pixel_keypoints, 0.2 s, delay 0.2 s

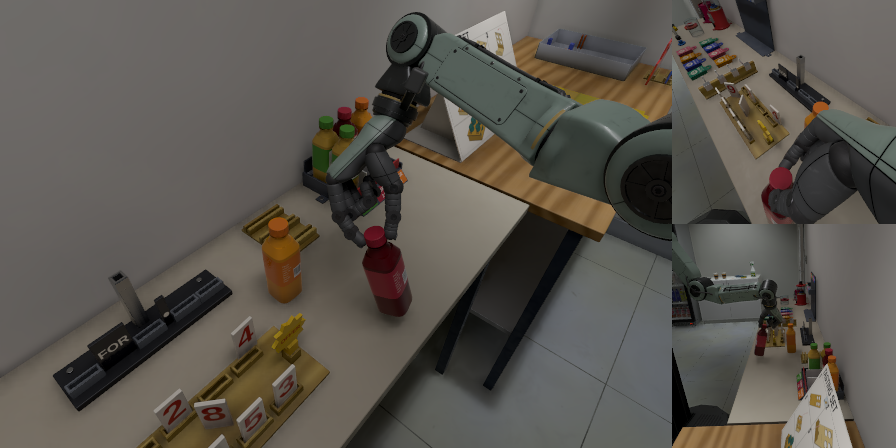R 56 12 596, 27 96 10, -93 23 29, 12, tips 18 35 148, 21 79 149, 8 54 76, -14 51 68. Base. Camera 606, 2 -74 -68

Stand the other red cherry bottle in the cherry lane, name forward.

R520378545550490522538495525t506521494i503481494m500500500
